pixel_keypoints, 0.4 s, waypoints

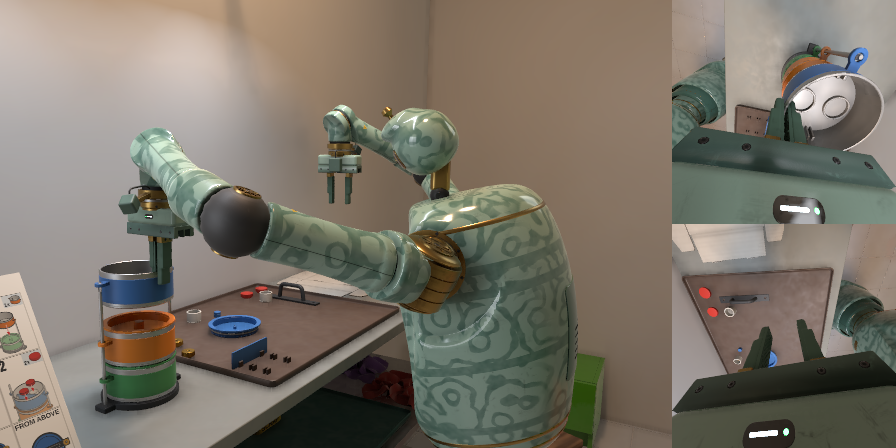R 10 -67 1570, 0 99 14, 94 5 -34, 36. L -303 91 991, -2 99 12, -87 -8 48, 3. Base. Camera 462, 1 -99 -14

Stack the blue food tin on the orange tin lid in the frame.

R503396500 L325500503323601504329603506 B500501500
